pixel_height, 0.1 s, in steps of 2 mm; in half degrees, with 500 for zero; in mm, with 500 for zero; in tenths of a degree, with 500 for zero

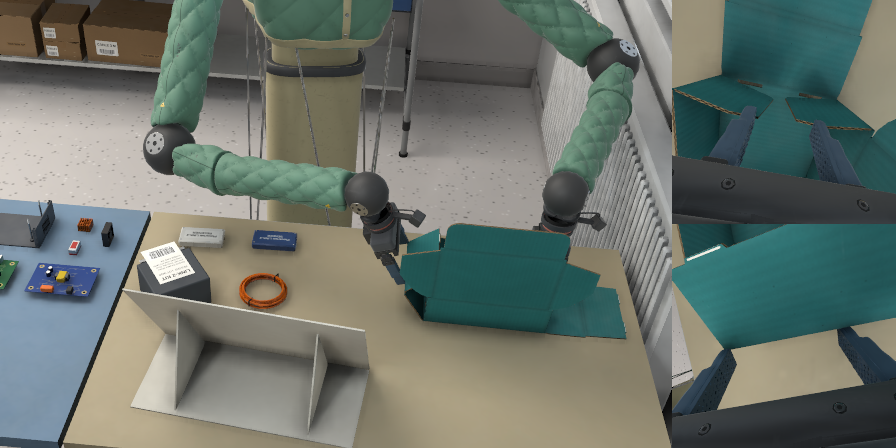R 190 1218 1389, 41 90 11, -9 16 -98, 101. L 487 1201 1335, 0 100 -2, -11 -1 -99, 54. Base. Camera 2147, 3 63 78, 100 -4 0

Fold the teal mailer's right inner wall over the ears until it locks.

R411255470508507502500 L544274472500500500500 B500500500
